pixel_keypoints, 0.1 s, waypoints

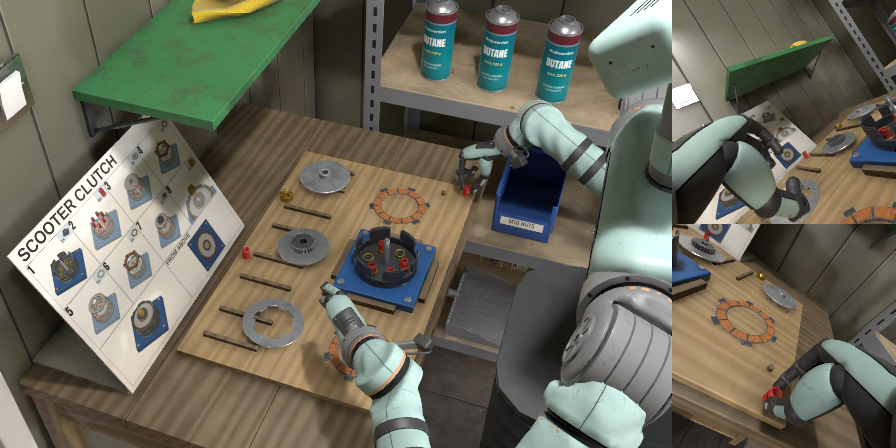R 264 -76 1553, -15 82 56, -85 -39 35, 3, tips 13 26 104, 13 48 106, 6 37 60. L 2 139 1213, -15 12 98, 55 84 -2, 19, tips 14 -18 90, 14 -62 91, 5 -37 63. Base. Camera 1043, 0 -73 -68

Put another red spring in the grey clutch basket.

R628368461617452463610447462t501509498i502491498m500500495 L513629499508648499493614499t500501500i500500500m499500500 B500500500
